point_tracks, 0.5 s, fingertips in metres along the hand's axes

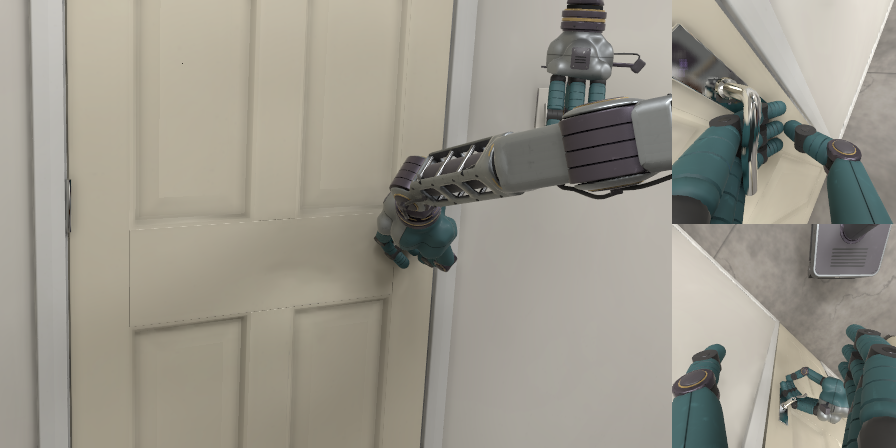R 465 -145 1779, -5 98 21, -23 19 -95, 202, tips 0 -119 232, 37 116 235, 0 116 235, -37 116 235. L 174 57 1863, 10 36 93, 77 57 -30, 0, tips 0 14 230, 37 -9 234, 0 -13 234, -37 -14 234. Camera 1356, 5 -98 -21
0: (575.3, 89.1, 1.755)
1: (568.2, 144.0, 1.885)
2: (569.8, 156.6, 1.674)
3 thumb: (0.000, -0.119, 0.232)
4 index: (0.037, 0.116, 0.235)
5 middle: (0.000, 0.116, 0.235)
6 ring: (-0.037, 0.116, 0.235)
10: (417.9, 229.8, 1.752)
11: (422.3, 253.2, 1.860)
12: (414.7, 247.7, 1.866)
13 thumb: (0.000, 0.014, 0.230)
14 index: (0.037, -0.009, 0.234)
15 middle: (0.000, -0.013, 0.234)
16 ring: (-0.037, -0.014, 0.234)

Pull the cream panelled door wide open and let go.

0: (575.1, 89.2, 1.755)
1: (568.0, 144.0, 1.885)
2: (569.6, 156.7, 1.674)
10: (422.2, 234.0, 1.740)
11: (428.0, 256.7, 1.848)
12: (420.3, 251.1, 1.855)
13 thumb: (0.000, 0.003, 0.226)
14 index: (0.037, -0.004, 0.232)
15 middle: (0.000, -0.006, 0.232)
16 ring: (-0.037, -0.007, 0.232)
